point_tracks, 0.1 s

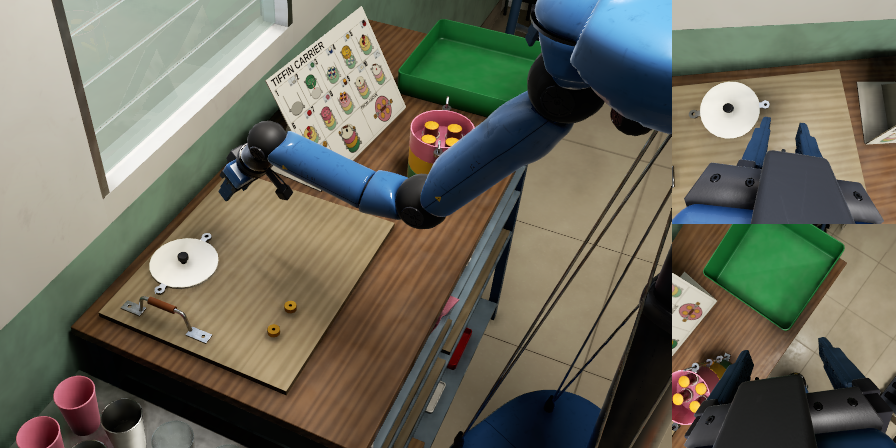R 510 -450 1917, -14 39 91, 95 -21 23, 94. L -215 -76 1699, -39 36 85, 70 -49 52, 38. Base. Camera 2122, 0 -73 -68
0: (569.2, 2.1, 1.807)
1: (527.7, 38.2, 1.903)
2: (570.2, 30.6, 1.930)
10: (250.0, 163.1, 1.598)
11: (243.4, 180.8, 1.715)
12: (222.5, 193.5, 1.684)
base: (0.000, 0.000, 0.000)

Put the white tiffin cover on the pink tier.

10: (229.0, 175.5, 1.578)
11: (220.9, 190.4, 1.694)
12: (199.8, 203.6, 1.663)
